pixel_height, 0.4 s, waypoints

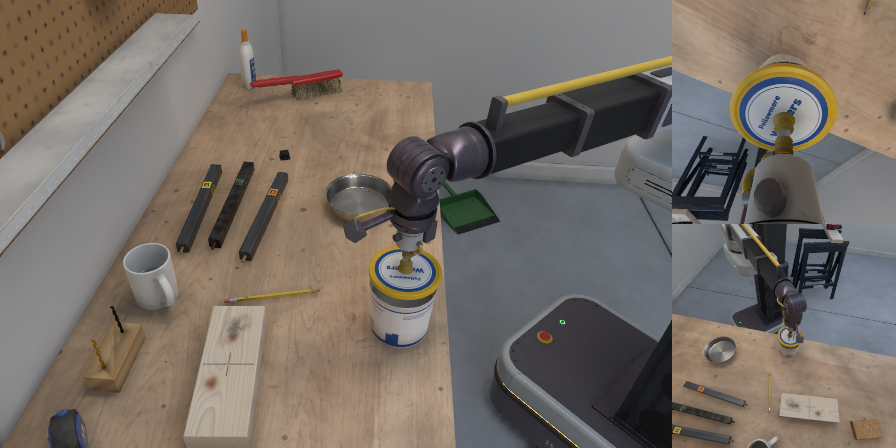R 111 608 625, 0 100 0, -56 0 83, 0. Camera 746, 0 64 77, 100 0 0

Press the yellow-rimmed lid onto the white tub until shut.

R404273127
